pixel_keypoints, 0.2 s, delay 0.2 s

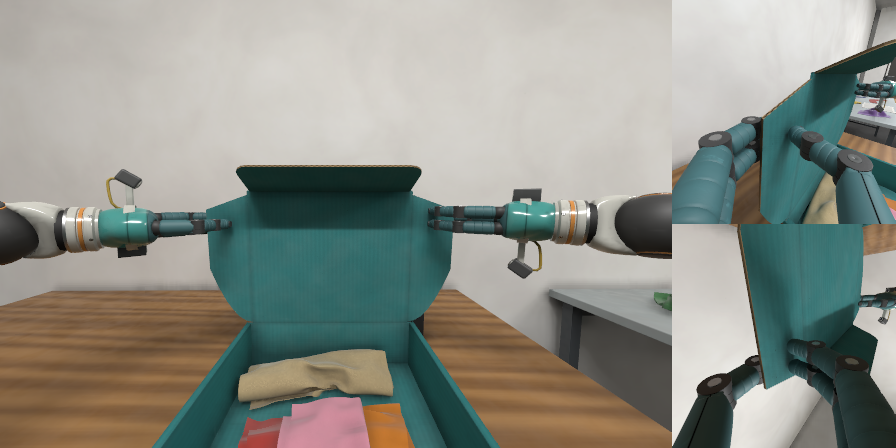R 184 -12 399, -78 -6 62, -62 6 -78, 7, tips 0 -13 146, 12 11 146, -12 12 146. L -207 0 399, 78 -5 62, 62 6 -78, 8, tips 0 13 145, 12 -12 146, -12 -12 147. Base. Head 0 4. Camera 1104, 0 -100 -7

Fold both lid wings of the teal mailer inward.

R690495482603488489599489501t500502499i500499500m500499500 L291505479385499489380498498t500501500i500499500m500500500 B500500500
